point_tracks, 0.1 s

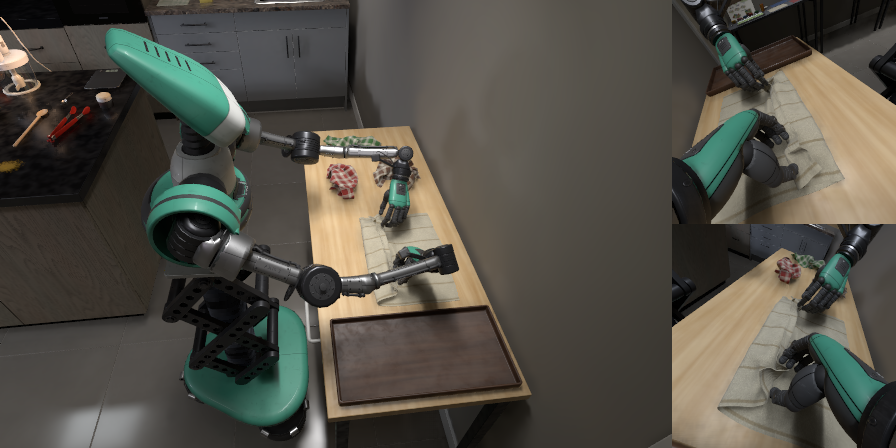R 188 149 1199, -33 70 63, -7 -69 72, 40, tips 15 19 124, 21 75 126, 4 74 126, -13 75 122, -28 76 109. L 161 -23 1370, -34 69 64, -12 -70 70, 41, tips 15 -19 124, 21 -75 125, 4 -75 125, -12 -75 121, -28 -77 109. Base. Camera 1863, 0 -71 -70
0: (416.9, 246.4, 1.123)
1: (400.0, 281.0, 1.178)
2: (396.4, 265.2, 1.221)
3: (0.015, 0.019, 0.124)
4: (0.021, 0.075, 0.126)
5: (0.004, 0.074, 0.126)
6: (-0.013, 0.075, 0.122)
7: (-0.028, 0.076, 0.109)
10: (397.7, 190.1, 1.294)
11: (380.4, 210.2, 1.392)
12: (384.0, 222.5, 1.349)
13: (0.015, -0.019, 0.124)
14: (0.021, -0.075, 0.125)
15: (0.004, -0.075, 0.125)
16: (-0.012, -0.075, 0.121)
17: (-0.028, -0.077, 0.109)
base: (0.000, 0.000, 0.000)

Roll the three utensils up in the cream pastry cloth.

0: (417.8, 242.3, 1.110)
1: (402.5, 277.7, 1.166)
2: (400.4, 262.1, 1.211)
4: (0.021, 0.075, 0.125)
5: (0.004, 0.074, 0.125)
7: (-0.028, 0.076, 0.110)
10: (398.5, 185.8, 1.282)
11: (382.6, 206.8, 1.381)
12: (387.9, 219.3, 1.340)
17: (-0.027, -0.077, 0.109)
